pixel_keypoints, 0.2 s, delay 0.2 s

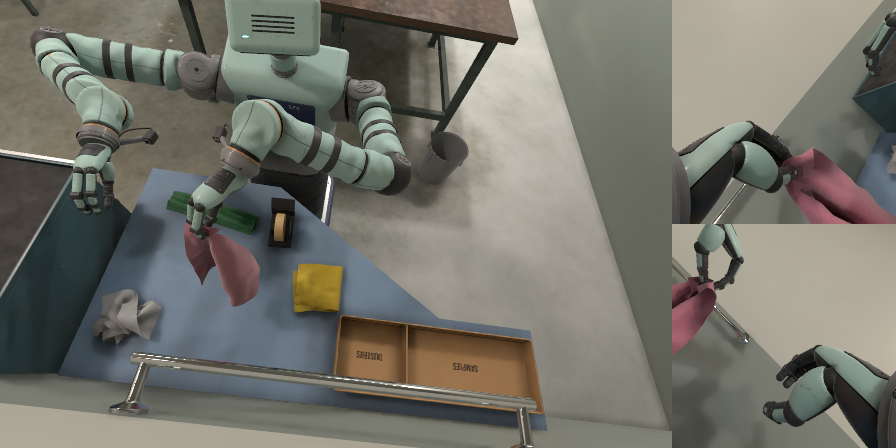R -432 -33 557, 0 97 26, 14 25 -96, 29, tips 12 19 104, 18 61 105, 3 61 105. L -226 7 522, -32 75 57, 36 -46 81, 0, tips 13 -34 103, 17 -47 104, 4 -48 104. Base. Camera 875, 11 -43 -90

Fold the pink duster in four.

R253371500273468495259475505t500500500i500500500m500499500 L379382462375481452366490438t502492497i500505498m500502499 B500500500
